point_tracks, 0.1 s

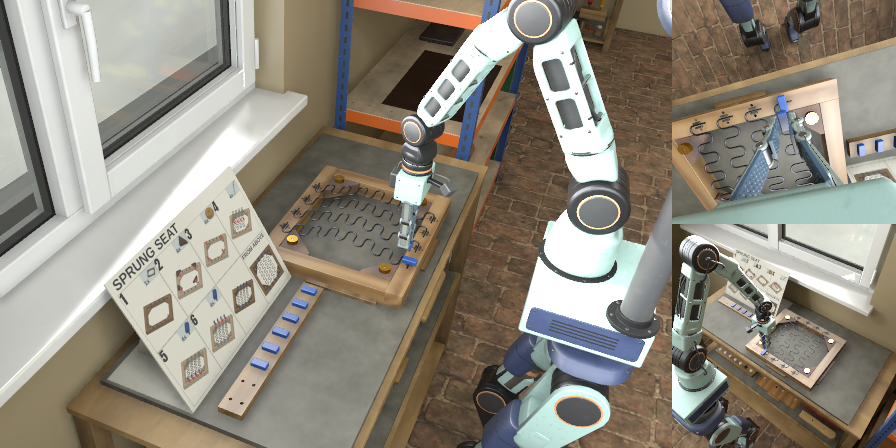R 158 29 1537, -6 80 60, -38 54 -75, 15. Base. Camera 1070, 5 -80 -60
0: (411.8, 191.9, 1.465)
1: (407.4, 231.5, 1.550)
2: (402.7, 240.0, 1.524)
base: (0.000, 0.000, 0.000)

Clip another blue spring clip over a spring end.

0: (422.7, 187.3, 1.501)
1: (417.5, 226.9, 1.584)
2: (414.0, 233.5, 1.563)
